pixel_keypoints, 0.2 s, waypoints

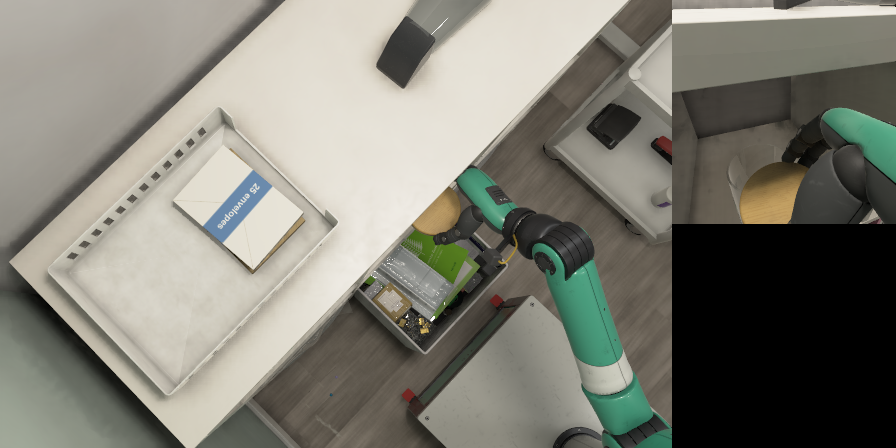R 180 -29 1206, -52 21 82, -19 -97 13, 91, tips 22 3 153, 30 114 154, 6 114 154. Camera 2125, 0 -15 -99

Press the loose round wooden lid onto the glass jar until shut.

R634440502594504502583428501t503541496i499474499m500486499
